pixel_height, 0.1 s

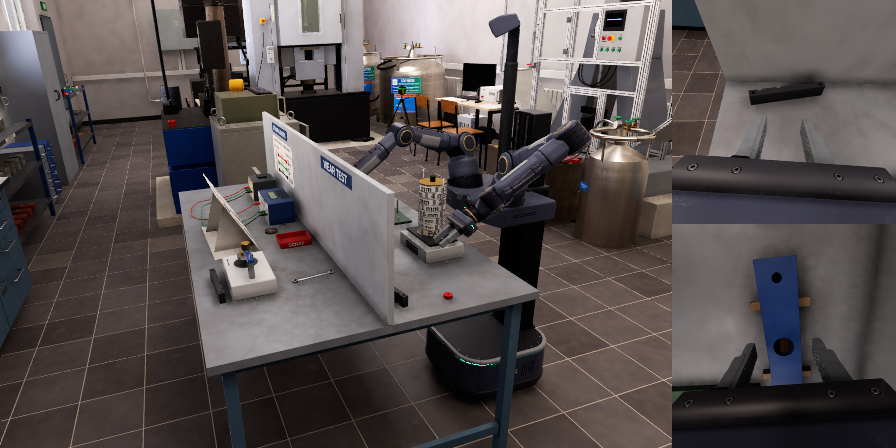R 22 811 2012, 0 100 0, -95 0 -32, 65. L 329 669 1542, -80 57 -20, -24 0 97, 40. Base. Camera 848, -1 36 93, 100 4 0

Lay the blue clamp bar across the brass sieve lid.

R347232028500500500500 L439240179 B500500500
